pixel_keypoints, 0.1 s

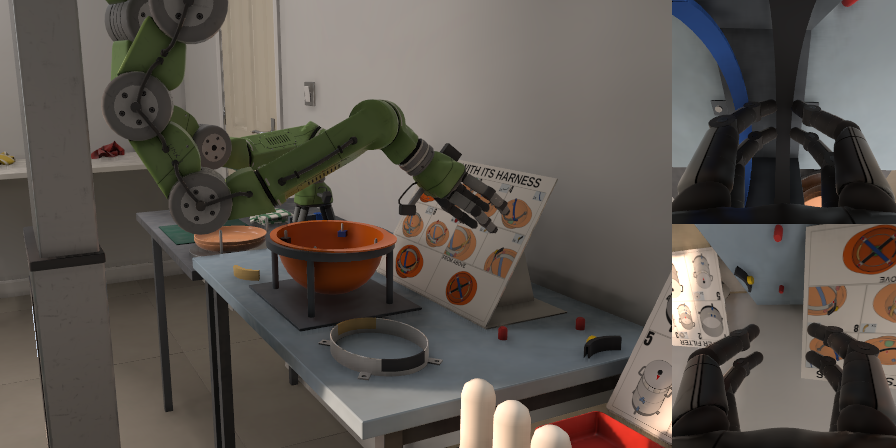R 258 -14 1222, 76 58 27, -27 -10 96, 53, tips 19 -34 147, 18 34 147, -18 34 146, -18 -34 147. L -54 40 1801, 2 98 22, -91 10 -40, 14, tips 18 15 146, 18 -15 146, -18 -15 146, -18 15 146. Base. Camera 1293, -2 -98 -22

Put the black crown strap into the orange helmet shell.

R598423500659489498637483502i500500500m500500500r500500500 L477429493474499495481498492t500496498i500507497m500507497r500493498 B500500500
